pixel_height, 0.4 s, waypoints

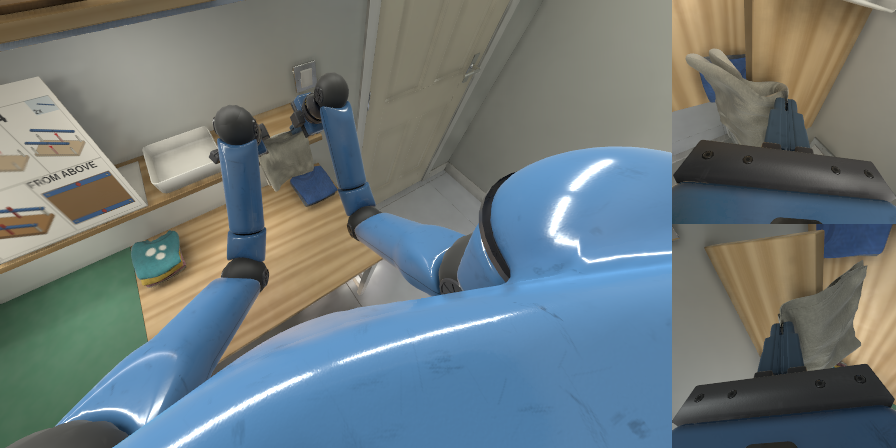R -123 454 594, -51 74 43, 40 65 -64, 3. L -230 454 526, -16 75 65, -40 -65 65, 2. Base. Camera 856, 0 87 49, 100 0 0

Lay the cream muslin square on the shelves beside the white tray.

R290122396493500496497 L252137396494500496498 B500500500
